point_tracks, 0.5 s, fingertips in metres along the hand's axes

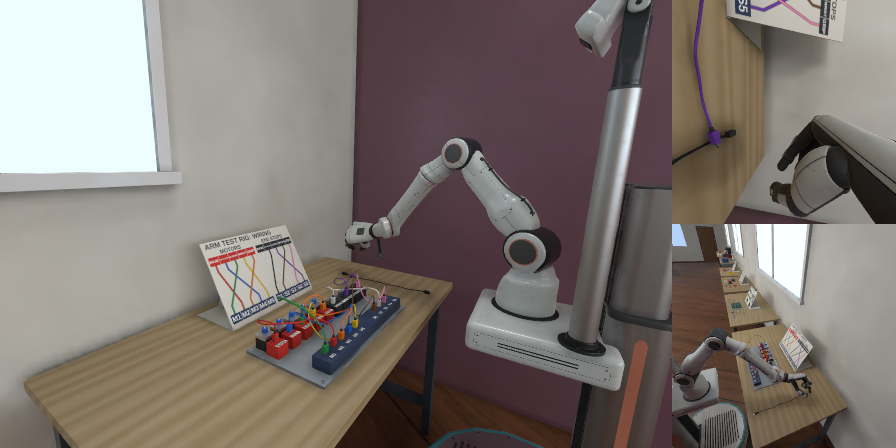R 103 116 1550, 7 42 90, -97 -18 16, 9, tips 21 44 176, 24 87 178, 7 62 106, -14 57 94, -30 55 85. Base. Camera 533, 2 -98 -19
0: (355.8, 237.3, 1.442)
1: (359.0, 247.2, 1.547)
2: (353.2, 246.1, 1.552)
3 thumb: (0.021, 0.044, 0.176)
4 index: (0.024, 0.087, 0.178)
5 middle: (0.007, 0.062, 0.106)
6 ring: (-0.014, 0.057, 0.094)
7 little: (-0.030, 0.055, 0.085)
base: (0.000, 0.000, 0.000)

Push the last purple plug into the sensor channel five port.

0: (356.2, 238.3, 1.448)
1: (359.2, 247.7, 1.555)
2: (353.4, 246.8, 1.559)
3 thumb: (0.021, 0.045, 0.176)
5 middle: (0.006, 0.062, 0.106)
